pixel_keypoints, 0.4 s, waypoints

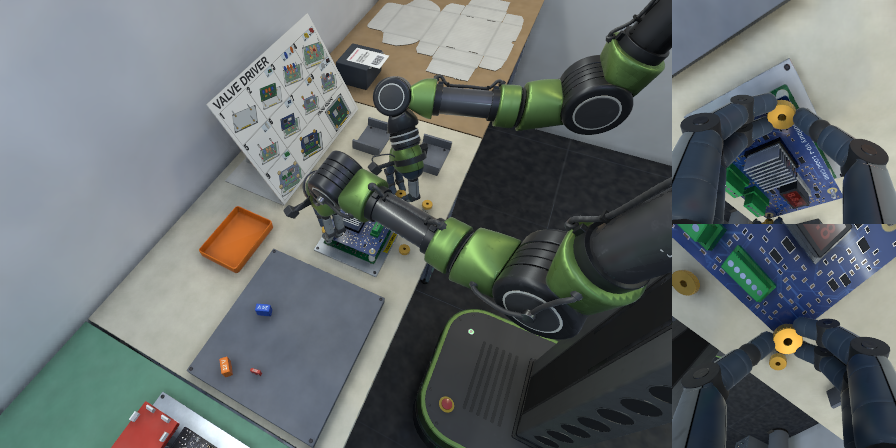R 153 -70 919, 5 58 81, -42 -73 54, 13, tips 0 -15 145, 12 16 146, -12 15 146. L -21 7 877, 5 58 81, -48 -70 53, 15, tips 0 16 145, 12 -15 146, -12 -16 147. Base. Camera 766, -5 -58 -81

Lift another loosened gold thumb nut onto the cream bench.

R570398499567458503563449495t500516494i500486495m500488496 L486447494492489497488513490t500505500i500495500m500495500 B500500500
